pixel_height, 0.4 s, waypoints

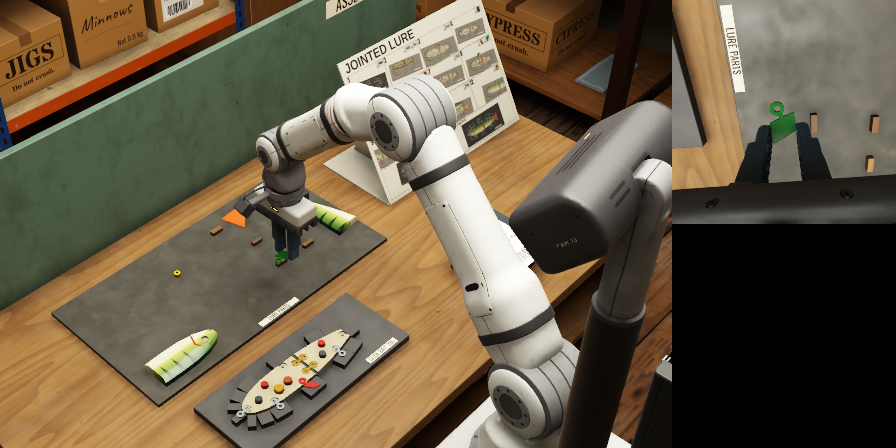R -86 1231 1344, 0 100 -1, -73 1 68, 22. Base. Camera 1312, 0 66 75, 100 0 0

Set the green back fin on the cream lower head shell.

R279291081500415500497 B500500500
